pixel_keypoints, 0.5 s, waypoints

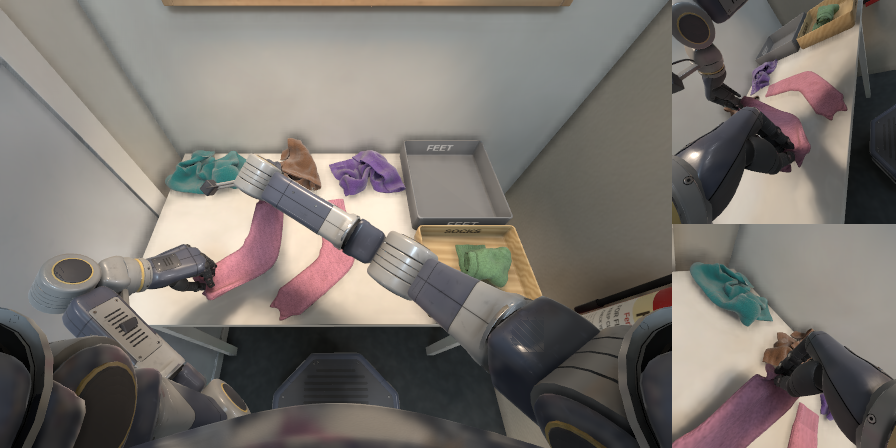R -190 -85 735, -2 46 89, -24 -86 44, 0, tips 14 37 125, 20 50 125, 5 50 126, -13 47 122, -28 49 109. L -284 129 602, 6 48 87, -76 59 -27, 0, tips 15 -35 125, 22 -49 125, 4 -49 125, -13 -47 122, -28 -49 109. Base. Head 0 58. Camera 1508, 0 -53 -85

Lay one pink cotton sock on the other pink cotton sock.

R500388490500440490500431491t502518494i499489496m500495497r500500500l500500500 L444549466453585471460575472t502481493i498510496m500503498r500500500l500499500 B500500500
